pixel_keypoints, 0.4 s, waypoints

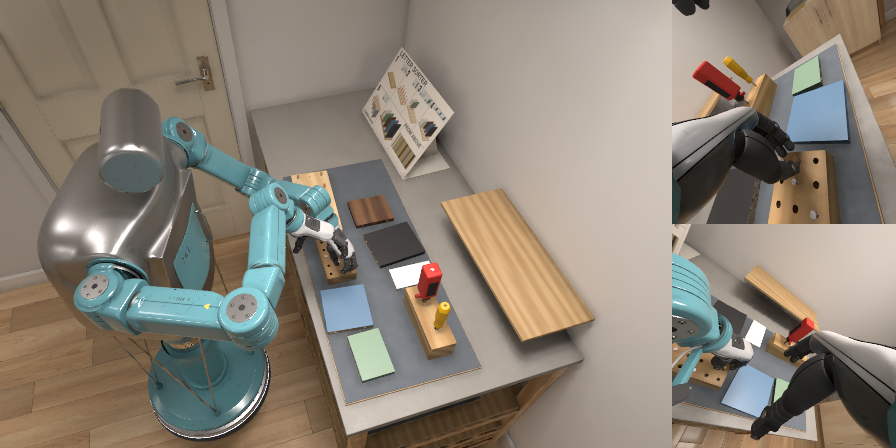R -42 67 1186, 0 63 78, 100 3 -2, 96, tips 15 -12 123, 21 106 124, 4 106 125. L 14 121 1374, 1 63 78, -77 -49 41, 16, tips 15 -31 125, 23 -62 125, 6 -62 125. Base. Camera 1219, 0 -63 -78

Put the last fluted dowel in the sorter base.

R481493500 L504529509500561507507568510t500500500i501499500m500499500
